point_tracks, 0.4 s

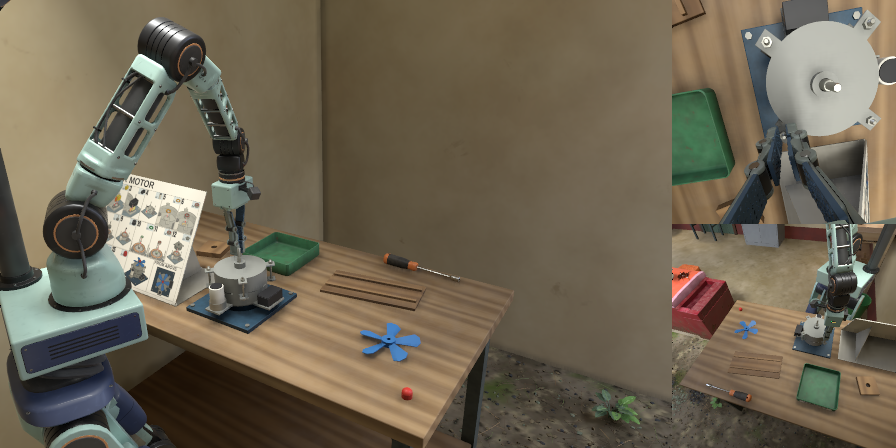R -256 59 1431, 0 92 39, -44 35 -83, 9. Base. Camera 742, 0 -92 -39
0: (233.0, 202.3, 1.384)
1: (239.6, 243.4, 1.443)
2: (233.1, 247.7, 1.419)
base: (0.000, 0.000, 0.000)

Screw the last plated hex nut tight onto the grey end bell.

0: (233.2, 202.2, 1.385)
1: (240.4, 244.9, 1.434)
2: (232.5, 245.8, 1.429)
